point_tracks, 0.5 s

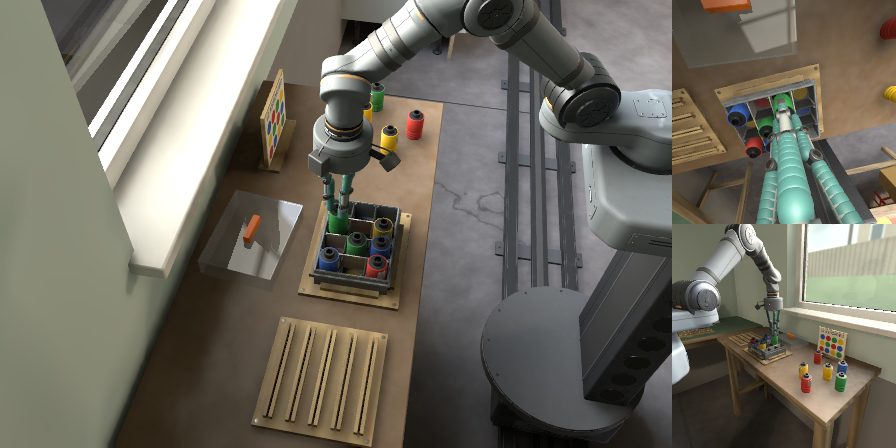R 6 -35 1233, -3 62 78, -33 -75 58, 17. Base. Camera 1046, 1 -63 -77
0: (340.6, 160.6, 1.139)
1: (341.4, 211.9, 1.223)
2: (334.8, 197.5, 1.244)
base: (0.000, 0.000, 0.000)

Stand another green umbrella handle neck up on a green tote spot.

0: (340.5, 170.2, 1.158)
1: (342.3, 223.1, 1.237)
2: (333.2, 203.0, 1.267)
